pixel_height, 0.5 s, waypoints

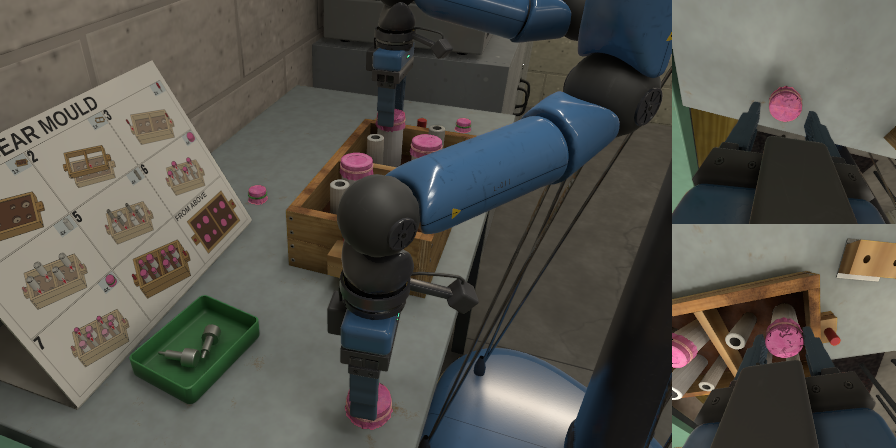R 101 406 978, 0 100 0, 36 0 93, 53. L 39 504 435, 0 100 0, 24 0 97, 65. Base. Camera 555, 0 55 83, 100 0 0

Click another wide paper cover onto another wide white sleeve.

R390116142500499500512 L369380052500500500499 B500500500
